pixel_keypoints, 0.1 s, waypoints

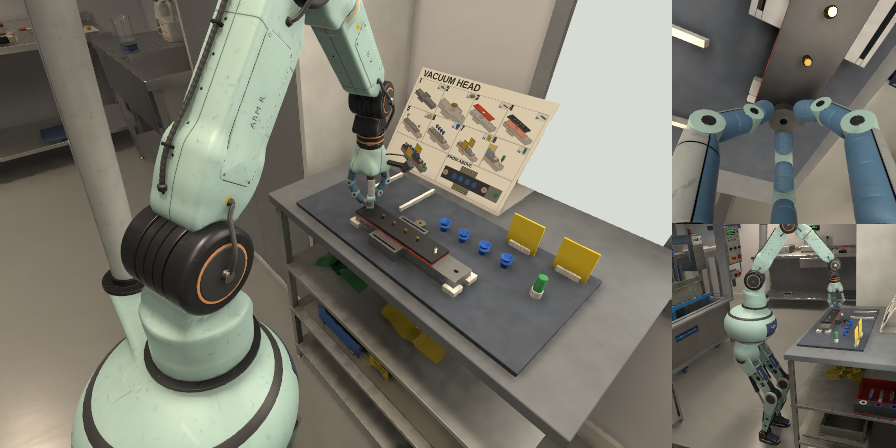R 79 -59 909, 3 78 63, -86 34 -39, 20, tips 0 -18 146, 16 9 145, -16 9 146. Base. Camera 597, -2 -79 -62

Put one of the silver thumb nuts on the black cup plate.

R534398503536461499527466505t500513494i487491492m513491493 B499500500
